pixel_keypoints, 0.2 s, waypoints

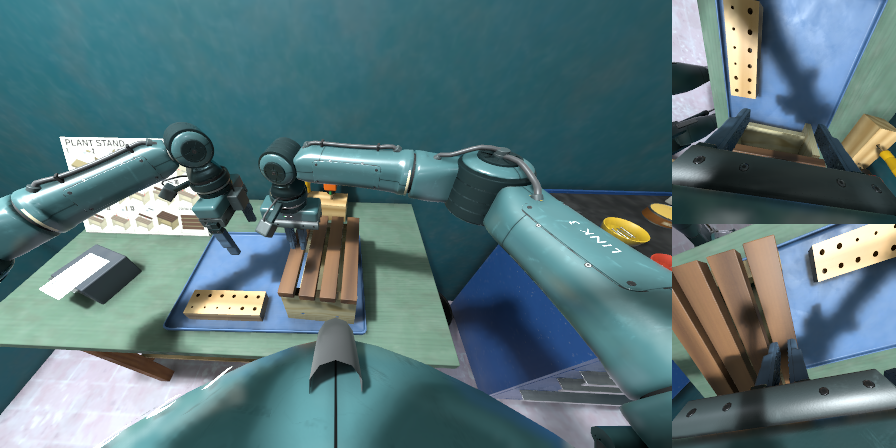R -87 44 516, 0 70 71, -100 -7 7, 12. L -212 19 509, 13 71 70, 9 -71 70, 90. Base. Head 0 45. Camera 557, 0 -71 -71

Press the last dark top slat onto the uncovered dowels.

R455475523470534516454532517 L380448501415486501397539501 B500500500
